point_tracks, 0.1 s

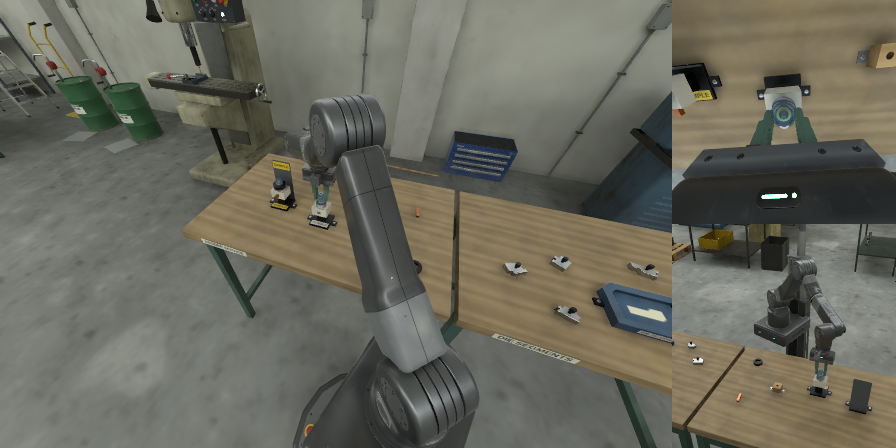R -55 -101 894, 0 71 70, 94 24 -25, 29. Base. Camera 1531, 0 -71 -70
0: (318.4, 167.1, 0.810)
1: (314.0, 194.2, 0.901)
2: (326.3, 197.0, 0.888)
base: (0.000, 0.000, 0.000)

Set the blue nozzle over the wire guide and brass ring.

0: (318.3, 168.3, 0.814)
1: (314.5, 195.3, 0.903)
2: (325.6, 197.9, 0.892)
